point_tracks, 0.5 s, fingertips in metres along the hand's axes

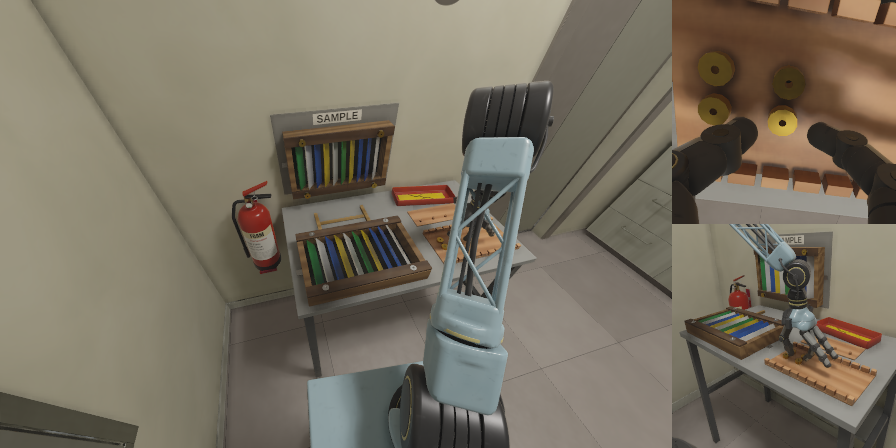R 513 61 1010, 0 71 70, 93 -25 25, 39, tips 0 -34 176, 30 123 158, 0 29 178, -30 124 157. Base. Camera 795, 0 -71 -70
0: (471.4, 216.4, 0.926)
1: (454.2, 239.7, 1.003)
2: (465.9, 235.9, 1.018)
3 thumb: (0.000, -0.034, 0.176)
4 index: (0.030, 0.123, 0.158)
5 middle: (0.000, 0.029, 0.178)
6 ring: (-0.030, 0.124, 0.157)
base: (0.000, 0.000, 0.000)

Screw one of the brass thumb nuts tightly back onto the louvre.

0: (469.0, 220.2, 0.941)
1: (452.4, 242.8, 1.017)
2: (463.6, 239.1, 1.032)
3 thumb: (0.000, -0.032, 0.176)
4 index: (0.030, 0.124, 0.156)
5 middle: (0.000, 0.030, 0.178)
6 ring: (-0.030, 0.125, 0.157)
